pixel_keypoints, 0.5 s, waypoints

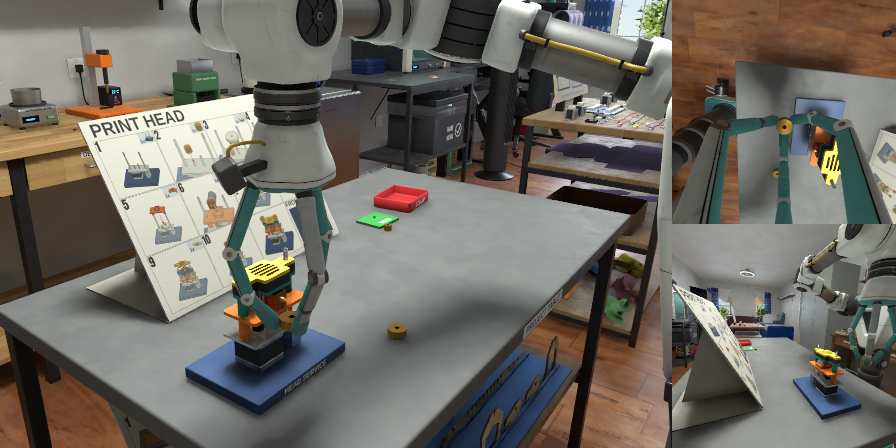R -45 96 597, -1 94 35, -46 -32 83, 19, tips 0 -15 198, 14 8 199, -14 8 199. Base. Camera 415, 0 -94 -34

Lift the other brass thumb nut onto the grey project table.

R486645505484811513490788496t500514495i481490492m521487491 B500500500
